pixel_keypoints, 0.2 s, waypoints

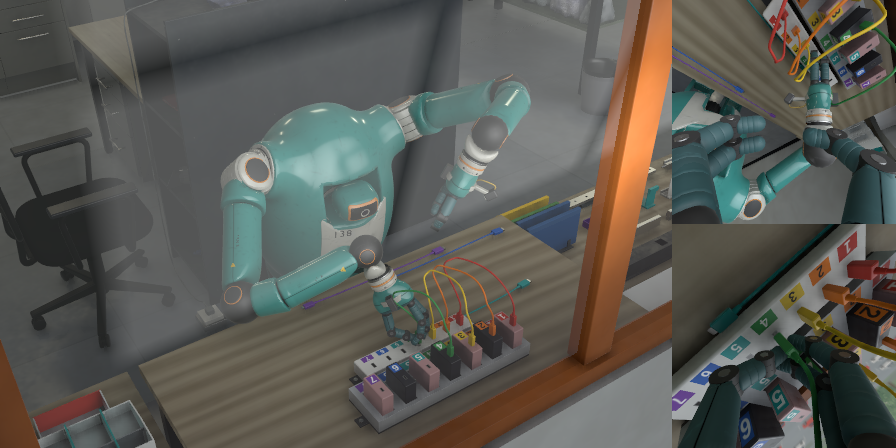R 179 252 1729, 49 83 28, 87 -43 -25, 0, tips 0 -5 141, 12 11 146, -12 -5 141. L 215 -4 1687, -41 77 50, -23 44 -87, 36, tips 0 27 130, 12 -26 130, -12 -26 130. Base. Camera 1233, -4 -83 -55

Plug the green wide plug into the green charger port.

R553609503575675503583670503t500527479i500470483m500482487 L624430500596503501599488498t500501501i500500500m500500500
